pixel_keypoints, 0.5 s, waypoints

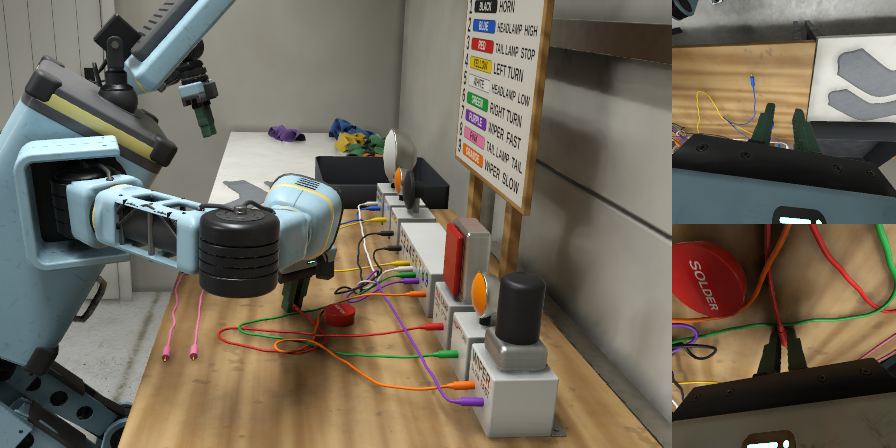R -78 140 1245, -21 84 51, -78 17 -60, 10. L -314 -229 1734, 23 94 24, 18 -28 94, 26. Base. Camera 519, 3 -95 -30

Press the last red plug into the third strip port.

R453449479453535481443537490 L359289500 B500500500
